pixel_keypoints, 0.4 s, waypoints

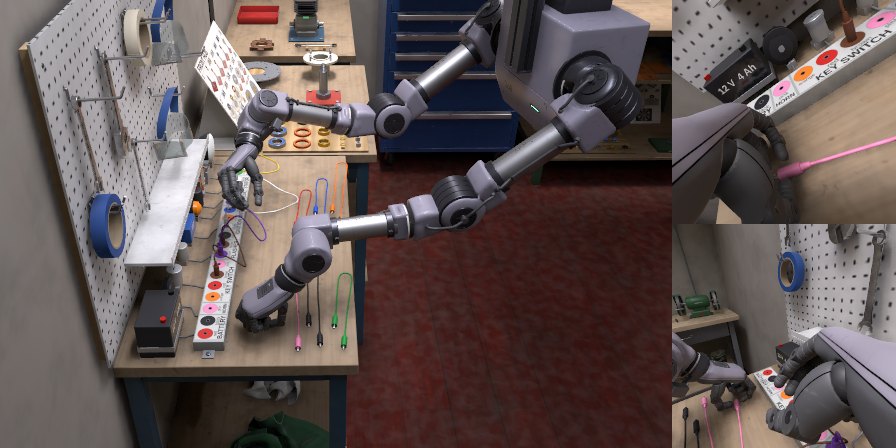R -190 -49 1538, 35 93 -11, -73 19 -66, 23, tips 15 28 124, 22 66 125, 5 65 125, -11 40 66, -27 38 59. L -153 218 1459, 0 83 56, 99 -8 12, 10, tips 15 -29 108, 22 -64 110, 5 -43 74, -11 -40 66, -27 -37 59. Base. Camera 1000, 0 -83 -56

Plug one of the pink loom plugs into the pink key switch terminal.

R396391500421463499407468501t500500500i500500500m500500500r500500499l500500500 L423590501432655501420657501t501497500i500503500m500500500r500500500l499500500 B500500500
